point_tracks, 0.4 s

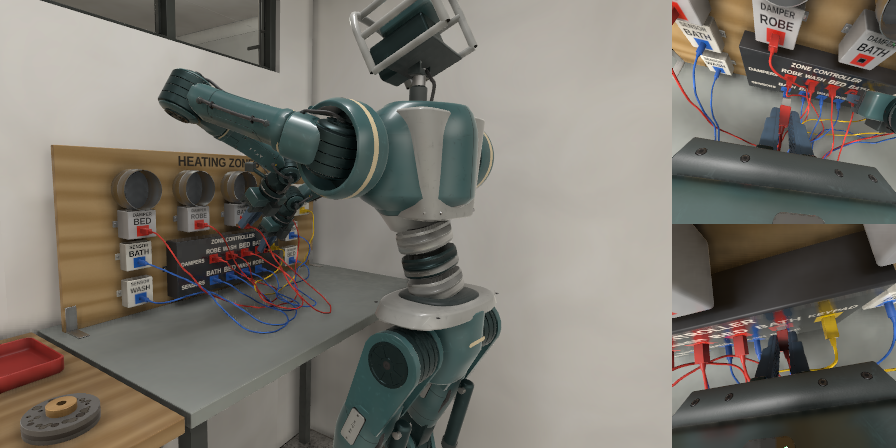R -239 79 1381, -50 76 42, 56 -9 83, 14. L -244 -3 1133, -60 64 49, 57 -9 82, 14. Base. Camera 1188, 2 -99 -13
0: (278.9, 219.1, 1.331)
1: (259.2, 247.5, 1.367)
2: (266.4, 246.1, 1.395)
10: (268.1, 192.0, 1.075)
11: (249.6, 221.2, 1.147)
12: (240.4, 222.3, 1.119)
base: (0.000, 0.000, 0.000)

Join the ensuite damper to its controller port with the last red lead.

0: (276.3, 219.9, 1.339)
1: (257.8, 247.4, 1.381)
2: (262.0, 246.5, 1.398)
10: (267.8, 192.3, 1.076)
11: (247.5, 221.7, 1.142)
12: (242.0, 222.3, 1.126)
